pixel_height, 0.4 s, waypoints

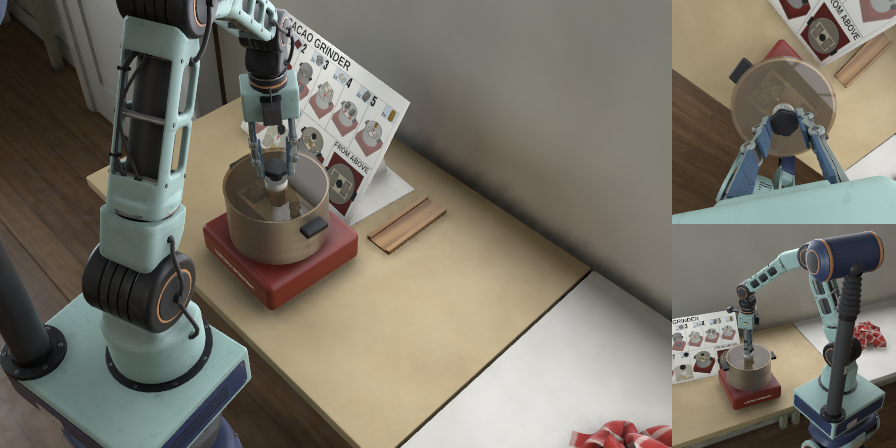R -107 910 1007, 1 100 -1, 99 0 15, 41. Base. Camera 1160, 0 73 69, 100 0 0

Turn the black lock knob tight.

R274163251499497501511 B500500500
